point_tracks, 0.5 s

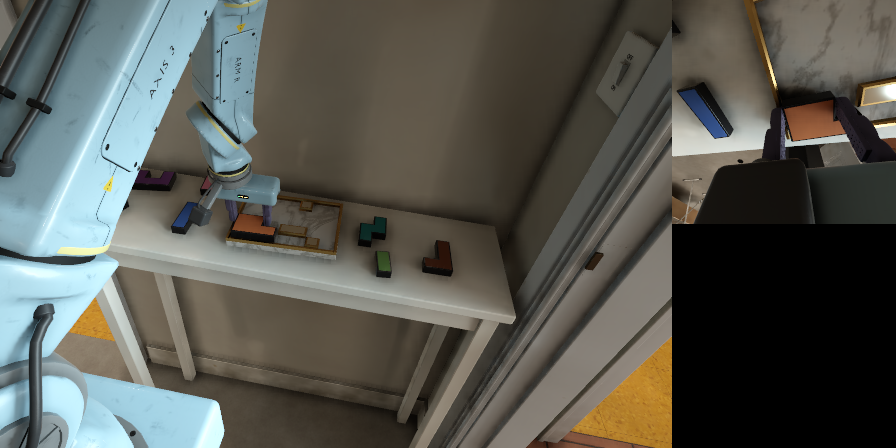R -179 -18 720, -8 67 74, 99 14 -2, 50. Camera 1351, 9 -76 -64
0: (227.4, 160.9, 0.631)
1: (216.2, 210.5, 0.721)
2: (254.7, 216.0, 0.719)

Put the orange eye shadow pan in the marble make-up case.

0: (227.0, 162.7, 0.632)
1: (217.0, 212.1, 0.721)
2: (253.4, 217.4, 0.720)
